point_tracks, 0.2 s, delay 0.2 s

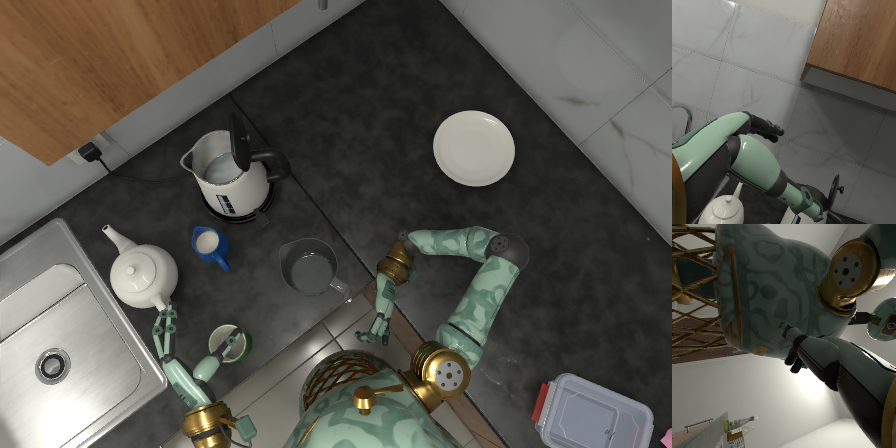R 39 204 1015, -74 60 29, 12 55 -82, 0, tips 54 80 67, 19 67 88, 4 70 93. L -187 139 722, 25 -81 53, 90 39 18, 81, tips 13 10 103, 18 -89 104, 3 -89 105. Camera 1191, 0 -24 -97
0: (401.8, 291.6, 0.979)
1: (354.0, 321.9, 1.023)
2: (355.5, 329.2, 1.006)
3: (0.054, 0.080, 0.067)
4: (0.019, 0.067, 0.088)
5: (0.004, 0.070, 0.093)
10: (167.1, 405.9, 0.659)
11: (236.2, 333.5, 0.731)
12: (168.7, 308.2, 0.713)
13: (0.013, 0.010, 0.103)
14: (0.018, -0.089, 0.104)
15: (0.003, -0.089, 0.105)

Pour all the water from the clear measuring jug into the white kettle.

0: (397.9, 287.7, 0.981)
1: (344.0, 305.2, 1.028)
2: (346.0, 314.3, 1.018)
4: (0.019, 0.068, 0.089)
10: (167.5, 406.1, 0.659)
11: (236.5, 333.6, 0.731)
12: (169.0, 308.3, 0.713)
